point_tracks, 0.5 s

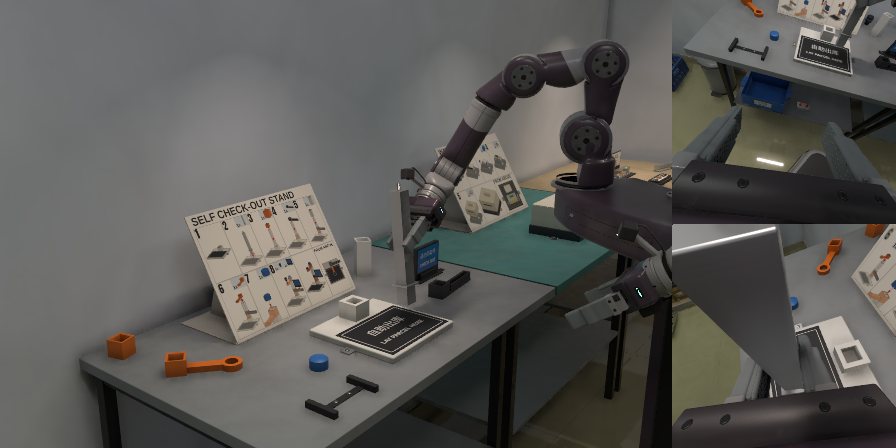R 141 44 1566, -52 73 -43, -71 -9 70, 34. L 407 137 1169, -65 44 61, 57 -25 78, 94. Base. Camera 676, -1 -96 -27
0: (425.5, 203.5, 1.618)
1: (409.3, 244.6, 1.547)
2: (390.2, 241.9, 1.585)
10: (653.2, 278.0, 1.095)
11: (595.0, 295.8, 1.214)
12: (574.2, 319.6, 1.124)
base: (0.000, 0.000, 0.000)

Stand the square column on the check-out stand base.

0: (426.6, 200.0, 1.631)
1: (410.2, 241.2, 1.564)
2: (393.7, 237.7, 1.591)
10: (653.3, 278.0, 1.095)
11: (595.1, 295.8, 1.214)
12: (574.3, 319.5, 1.124)
